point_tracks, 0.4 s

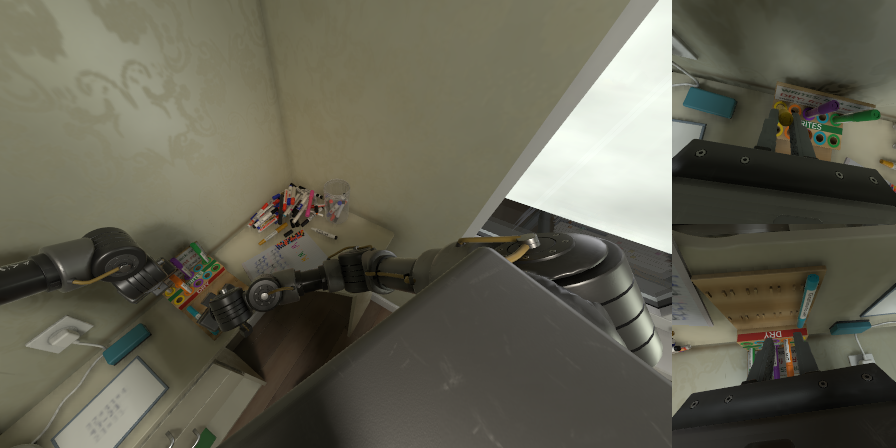R -359 239 658, -61 24 76, -40 73 -55, 27. L -516 167 642, -50 28 82, 54 -64 54, 17. Base. Camera 758, 0 -65 -76
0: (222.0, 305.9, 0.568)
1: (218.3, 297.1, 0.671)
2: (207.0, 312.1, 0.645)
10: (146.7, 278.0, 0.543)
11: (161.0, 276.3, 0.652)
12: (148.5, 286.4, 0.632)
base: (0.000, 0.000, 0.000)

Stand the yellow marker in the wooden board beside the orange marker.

0: (219.1, 309.7, 0.565)
1: (216.6, 300.1, 0.670)
2: (204.9, 315.0, 0.643)
10: (132.6, 265.6, 0.554)
11: (153.9, 274.3, 0.661)
12: (147.1, 279.6, 0.650)
